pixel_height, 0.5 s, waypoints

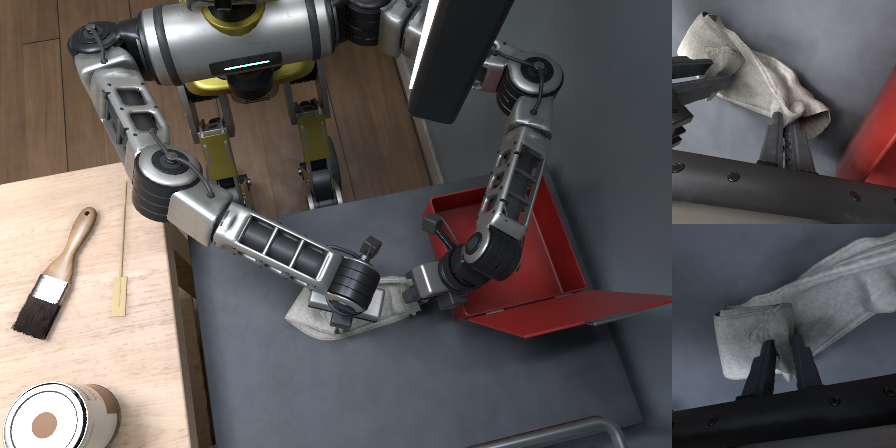R 25 905 151, -5 100 2, 97 5 -22, 20. L 147 883 169, -39 91 -11, 88 41 24, 5. Base. Camera 943, 2 95 32, 100 -2 0

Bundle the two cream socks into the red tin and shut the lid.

R340304067499502499514 L411295062500501498500 B500500500
